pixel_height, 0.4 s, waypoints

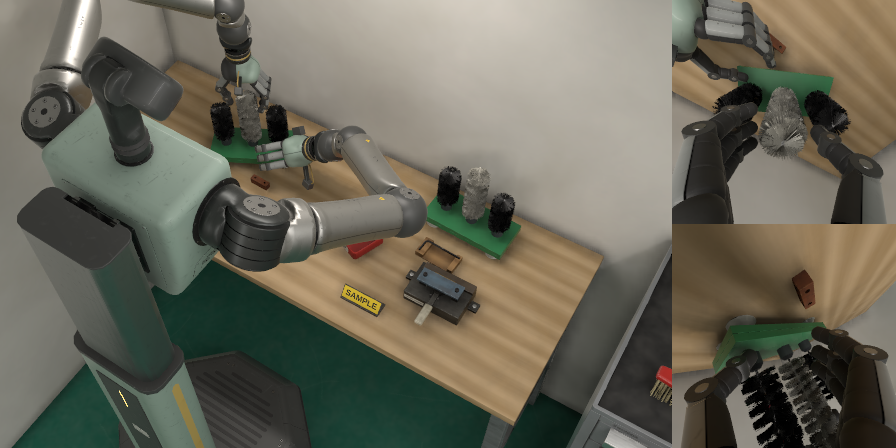R -197 1628 1391, -66 61 43, -72 -38 -57, 63, tips 0 -41 145, 23 39 147, 0 40 147, -23 40 146. L -259 1501 1457, 0 100 1, -100 0 5, 61, tips 0 40 145, 23 -38 147, 0 -38 146, -23 -39 147. Base. Camera 1696, -2 81 58, 100 3 0

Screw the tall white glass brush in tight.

R274156061498500501508t500491500i500500500m500501500r500501500 L245099196500425500499t500500500i500500500m500500500r500500500 B500500500
